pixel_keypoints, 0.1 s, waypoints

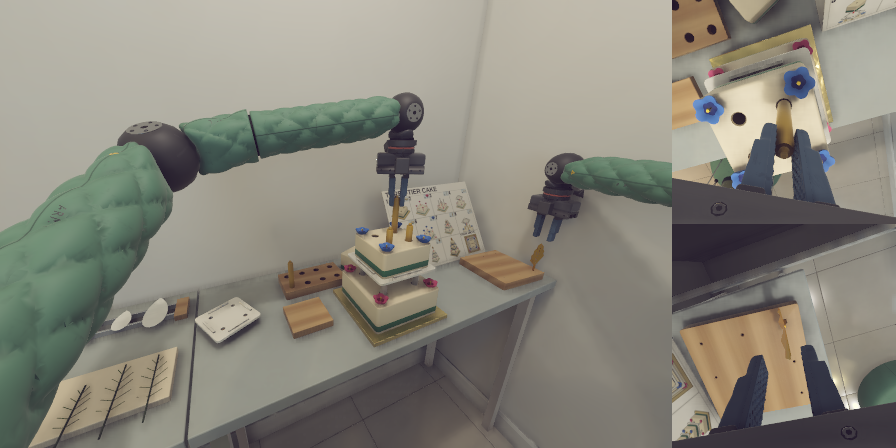R 660 35 791, 0 94 35, 34 33 -88, 30. L 157 -59 647, 0 94 35, 100 3 -9, 15. Base. Head 4 20. Camera 466, 0 -94 -35

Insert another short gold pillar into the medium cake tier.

R717460500 L562407511564476511553476510 B500500500 E498501
